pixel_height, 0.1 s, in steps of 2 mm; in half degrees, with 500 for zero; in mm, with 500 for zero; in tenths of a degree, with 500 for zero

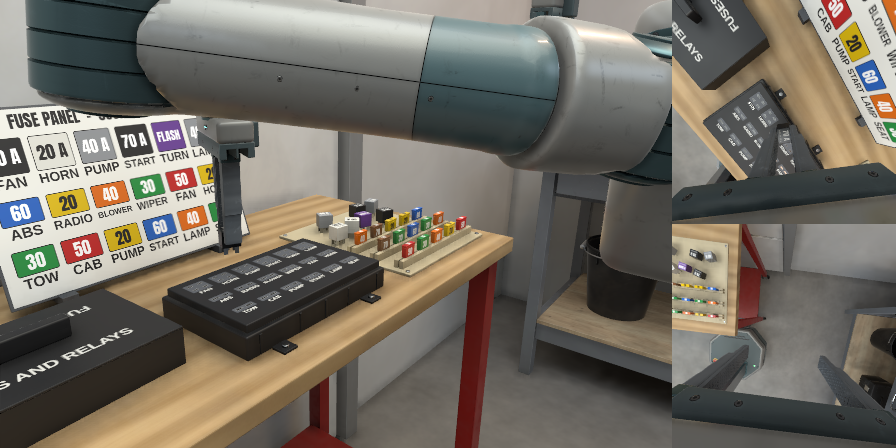R 451 57 1204, 0 100 0, 65 0 76, 128. L -152 251 739, 0 100 0, -43 0 90, 21. Base. Camera 1212, 0 31 95, 100 -1 0

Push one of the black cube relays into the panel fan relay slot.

R544077578500500500500 L208242479499475500479 B500500500
